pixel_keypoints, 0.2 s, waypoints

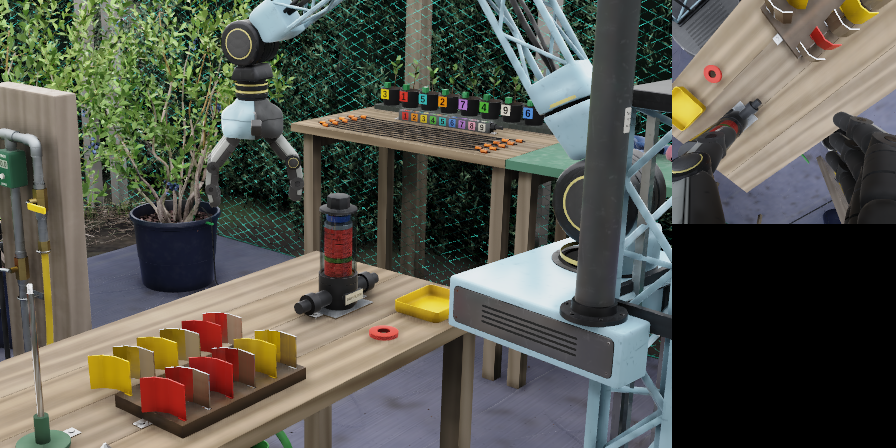R -154 -63 1884, 0 96 28, -99 3 -10, 127, tips 0 -77 176, 30 73 178, 0 73 178, -30 73 178. Camera 745, 0 -96 -28

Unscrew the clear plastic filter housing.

R435348510456449486418434532t500516499i500476500m500476500r500476500
